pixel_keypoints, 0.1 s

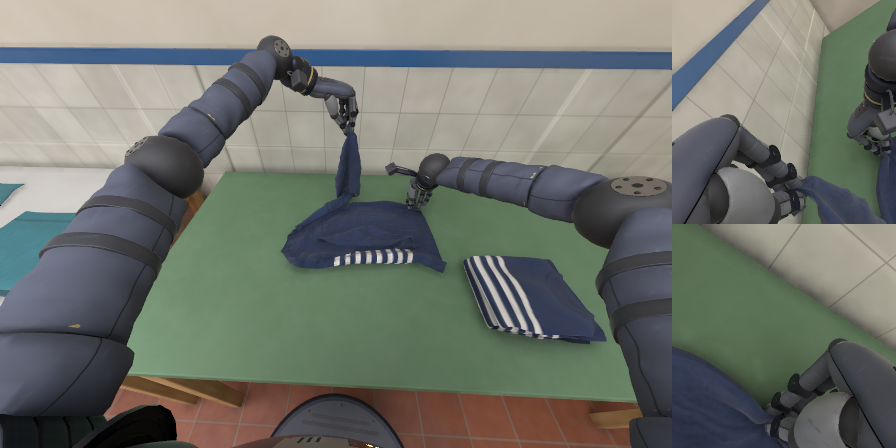R 249 -65 751, -1 72 69, 26 -67 70, 0, tips 15 40 125, 22 51 126, 6 49 126, -13 47 122, -28 49 109. L 31 -258 594, 29 59 75, -90 44 0, 0, tips 18 -40 125, 23 -53 126, 8 -50 127, -13 -47 121, -27 -49 109. Head 7 46. Camera 521, 0 -70 -72

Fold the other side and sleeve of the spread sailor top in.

R582423500573474495573466505t504535482i496480491m499489493r500501500l500501500 L498277475507355477515351476t501464481i496519491m496512493r500500500l500499500
